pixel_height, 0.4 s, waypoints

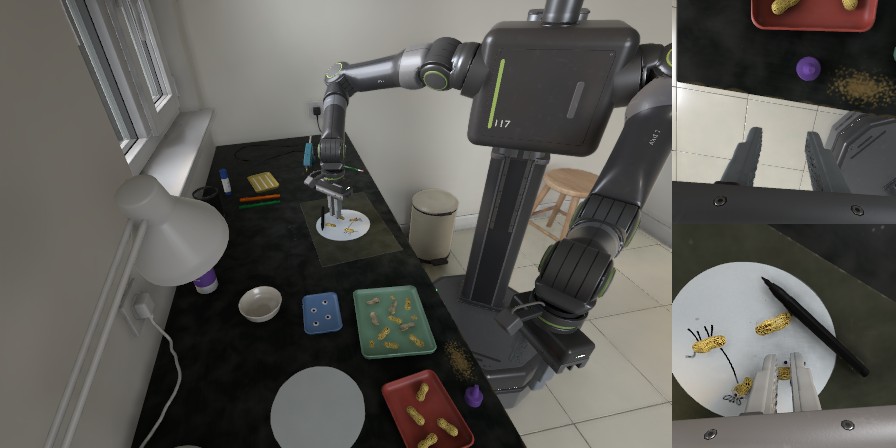R -32 602 928, 0 100 -1, -75 1 67, 11. L 282 529 328, -6 100 -4, -25 2 97, 39. Camera 632, -3 57 82, 100 5 0

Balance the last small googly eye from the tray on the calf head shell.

R335216014501501501500 L525368103
